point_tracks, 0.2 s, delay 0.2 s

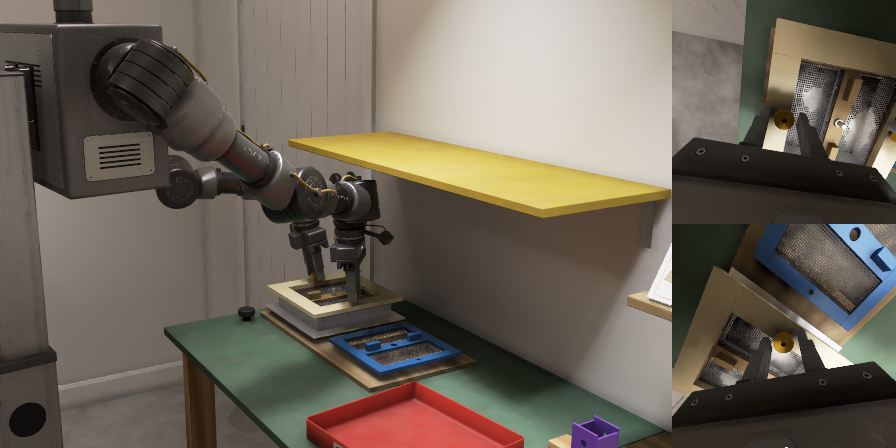R 40 155 1850, 6 97 23, -19 24 -95, 36. L -49 117 1999, 17 93 32, 46 22 -86, 37. Base. Camera 1456, 0 -97 -24
0: (349.7, 240.5, 1.823)
1: (355.1, 288.6, 1.877)
2: (350.8, 296.6, 1.823)
10: (305.7, 225.4, 1.961)
11: (320.0, 274.9, 1.975)
12: (309.6, 268.6, 2.024)
base: (0.000, 0.000, 0.000)

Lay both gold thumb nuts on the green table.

0: (344.3, 242.1, 1.818)
1: (351.8, 289.0, 1.876)
2: (355.2, 297.2, 1.821)
10: (292.3, 230.7, 1.950)
11: (318.4, 275.0, 1.971)
12: (309.6, 268.4, 2.022)
